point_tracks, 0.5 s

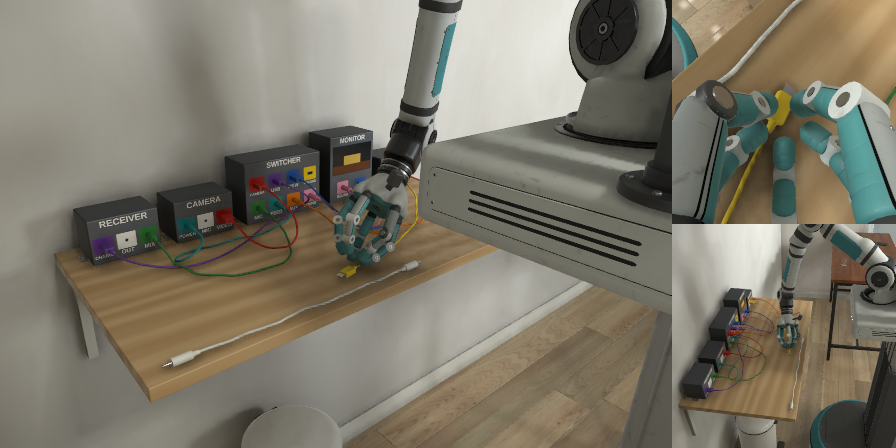R 34 49 891, -44 86 -25, -61 -9 79, 26, tips 0 -21 146, 20 -7 146, 12 17 146, -12 17 146, -20 -6 146. Base. Camera 1336, 1 -93 -38
0: (383.0, 192.8, 0.921)
1: (362.8, 252.7, 0.873)
2: (346.0, 249.3, 0.909)
3: (0.000, -0.021, 0.146)
4: (0.020, -0.007, 0.146)
5: (0.012, 0.017, 0.146)
6: (-0.012, 0.017, 0.146)
7: (-0.020, -0.006, 0.146)
base: (0.000, 0.000, 0.000)

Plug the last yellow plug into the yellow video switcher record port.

0: (381.1, 201.7, 0.922)
1: (360.3, 261.9, 0.875)
2: (344.4, 258.2, 0.909)
3: (0.000, -0.018, 0.147)
4: (0.017, -0.006, 0.147)
5: (0.011, 0.016, 0.147)
6: (-0.011, 0.015, 0.146)
7: (-0.017, -0.006, 0.147)
